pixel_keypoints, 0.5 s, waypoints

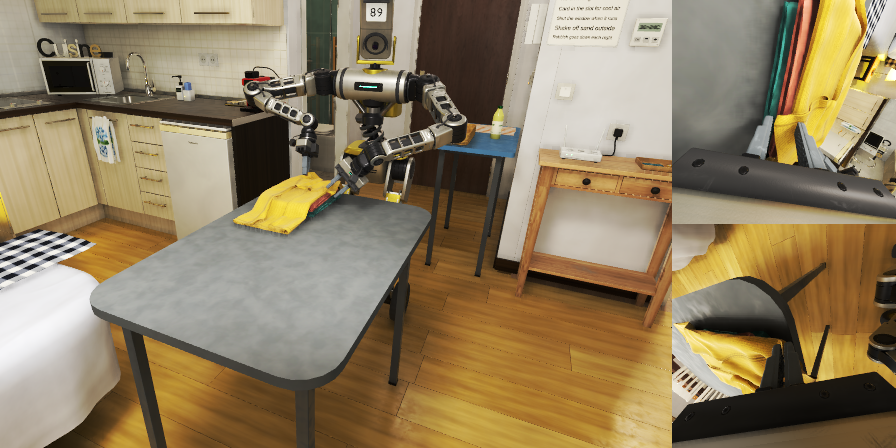R -121 -208 1646, -6 99 -10, 39 11 91, 4. L -8 -121 1456, -65 51 56, -63 -78 -2, 32. Base. Camera 545, 2 -91 -41

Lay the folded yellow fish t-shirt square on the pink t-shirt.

R471378499467419496471422503 L520418500493441500500454500 B500500500
